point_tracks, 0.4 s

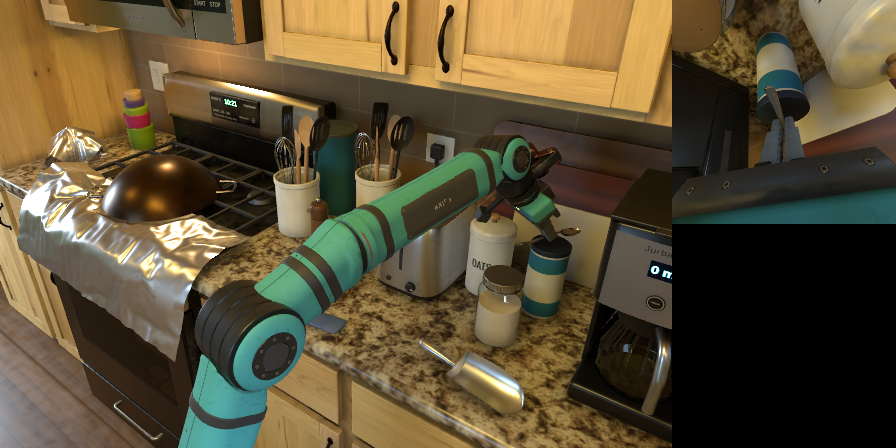R 429 17 1098, 59 61 53, -28 -46 84, 5. Camera 752, -2 -88 -48
0: (523.1, 193.9, 1.035)
1: (551.3, 234.6, 1.088)
2: (543.6, 228.7, 1.109)

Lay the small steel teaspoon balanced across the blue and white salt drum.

0: (520.5, 199.2, 1.041)
1: (548.6, 238.7, 1.095)
2: (542.3, 233.8, 1.113)
